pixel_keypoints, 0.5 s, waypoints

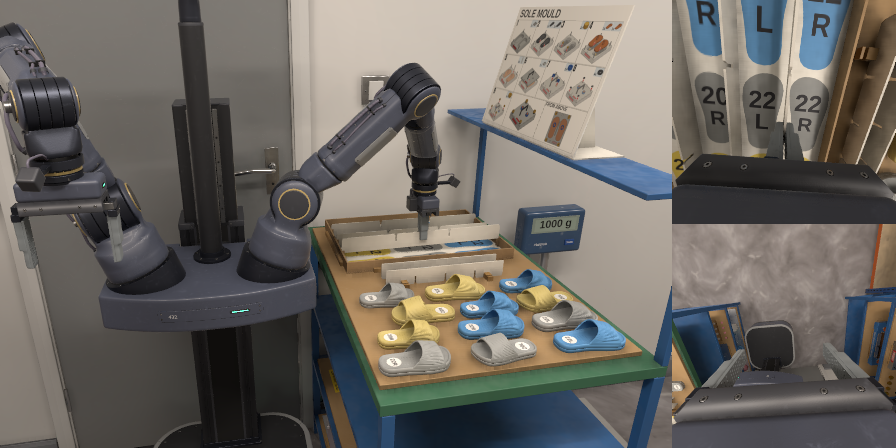R -388 47 808, 0 93 36, -98 7 -17, 110. L 240 30 1501, 2 93 37, 19 35 -91, 2. Base. Camera 642, 0 -93 -36

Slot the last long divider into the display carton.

R225430500 L588465506587529502584522508 B500500500
